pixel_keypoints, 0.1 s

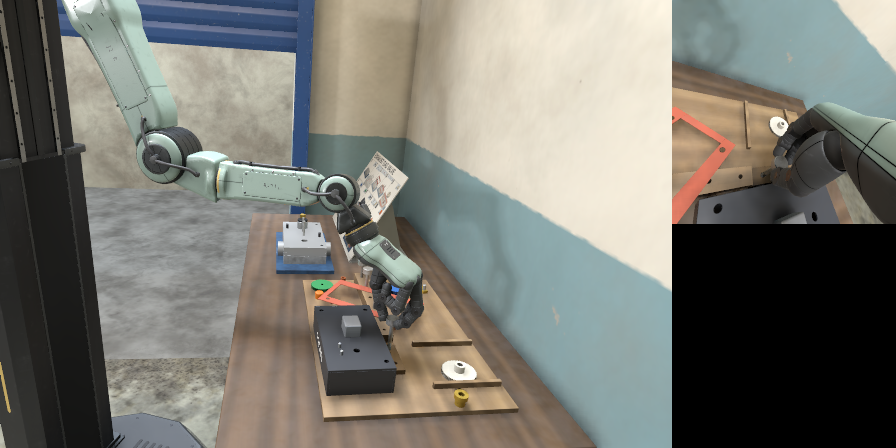R 110 179 886, -6 94 33, 88 20 -43, 15, tips 20 39 149, 31 73 150, 8 73 150, -14 51 68. Base. Camera 1343, 7 -94 -32

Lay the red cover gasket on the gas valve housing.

R562554502551636498560640505t502518495i498490497m500492497r500500500 B500500500
